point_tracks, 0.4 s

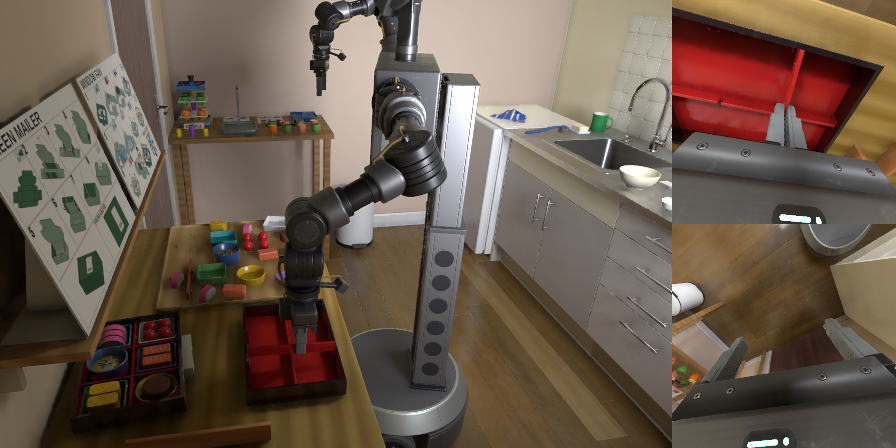R -58 -533 2039, -2 90 43, -11 43 -90, 110. L -75 255 1074, -6 90 43, 18 43 -88, 3. Base. Camera 753, 2 -90 -43
0: (320.7, 57.6, 1.987)
1: (322.7, 85.9, 2.097)
2: (318.1, 92.2, 1.981)
10: (301.2, 296.6, 1.023)
11: (300.0, 348.2, 1.064)
12: (298.7, 341.2, 1.084)
base: (0.000, 0.000, 0.000)

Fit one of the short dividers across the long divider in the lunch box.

0: (320.5, 57.6, 1.987)
1: (322.5, 85.9, 2.098)
2: (318.0, 92.3, 1.981)
10: (298.0, 301.0, 1.025)
11: (299.1, 351.9, 1.068)
12: (298.0, 345.7, 1.085)
